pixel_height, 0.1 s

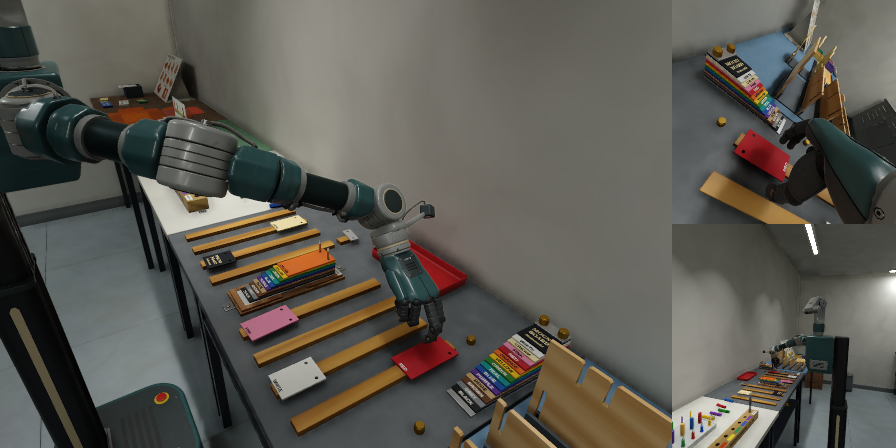R 146 517 581, 0 100 -1, 52 -1 -86, 62, tips 15 8 125, 24 86 125, 6 85 125, -10 40 66, -21 39 59. Base. Camera 598, 0 47 88, 100 0 0

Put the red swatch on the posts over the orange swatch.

R426338059499500499499t500500500i500500500m500500500r500500500l500500500 B500500500
